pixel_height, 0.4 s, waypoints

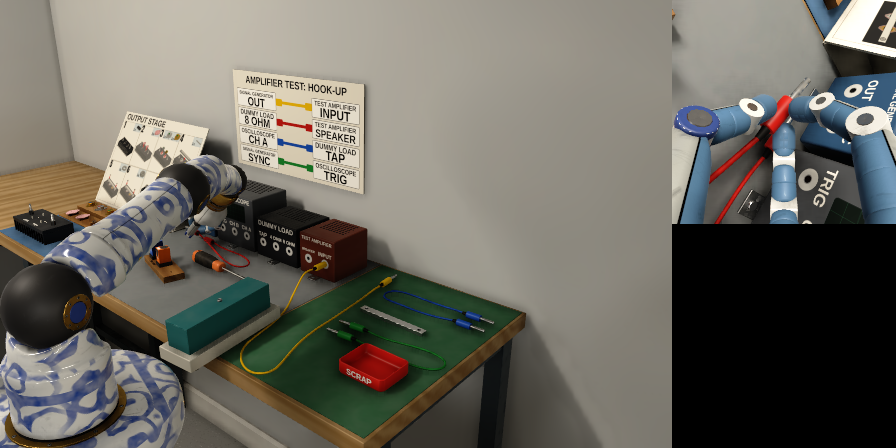R -366 576 1515, -49 67 56, 43 -37 82, 13, tips 0 -15 146, 11 6 145, -13 8 146. Base. Camera 631, 0 35 94, 100 1 0

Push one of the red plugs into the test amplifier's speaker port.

R196227060500509500496t500503499i500500500m502497499 B500500500
